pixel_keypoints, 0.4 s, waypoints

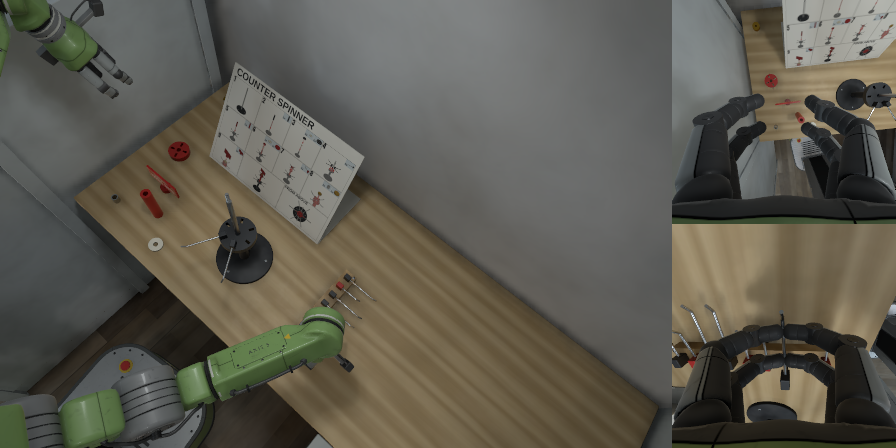R -42 285 1044, -7 34 94, -66 69 -30, 0, tips 18 -8 130, 18 7 131, -18 7 130, -18 -7 131. L -448 -295 876, 17 20 96, 67 70 -26, 44, tips 18 30 147, 18 -30 146, -18 -30 146, -18 30 146. Base. Camera 1938, 8 -42 -90

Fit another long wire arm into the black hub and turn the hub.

R484668486484670488479680488t500509494i500485490m500486490r500515490 L230224500285294499266263501t500500499i500500500m500500500r500500500 B500500500
